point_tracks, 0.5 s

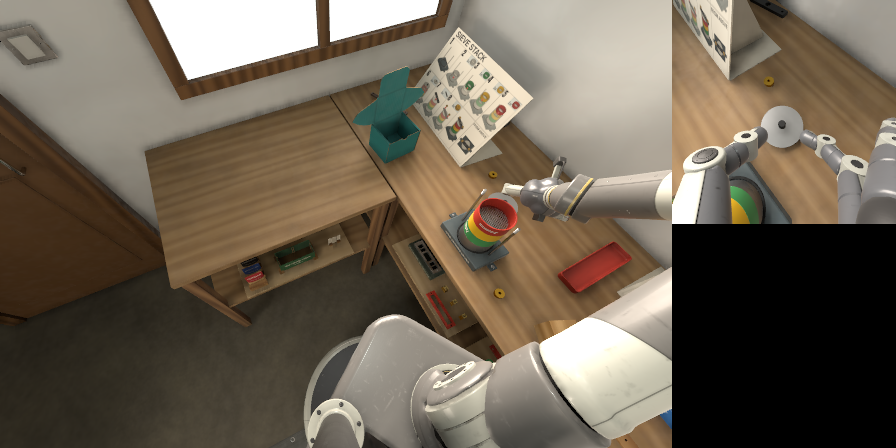R 567 -86 890, 18 -12 98, 94 30 -13, 43, tips 0 -34 176, 30 123 158, 0 32 178, -30 124 157. Base. Camera 875, 0 -48 -88
0: (543.1, 195.8, 0.773)
1: (512.1, 191.5, 0.894)
2: (533.4, 197.5, 0.886)
3: (0.000, -0.034, 0.176)
4: (0.030, 0.123, 0.158)
5: (0.000, 0.032, 0.178)
6: (-0.030, 0.124, 0.157)
base: (0.000, 0.000, 0.000)

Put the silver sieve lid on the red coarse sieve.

0: (535.1, 199.1, 0.845)
1: (502.7, 194.8, 0.964)
2: (522.2, 196.9, 0.962)
3: (0.000, -0.034, 0.175)
4: (0.030, 0.125, 0.157)
6: (-0.030, 0.125, 0.157)
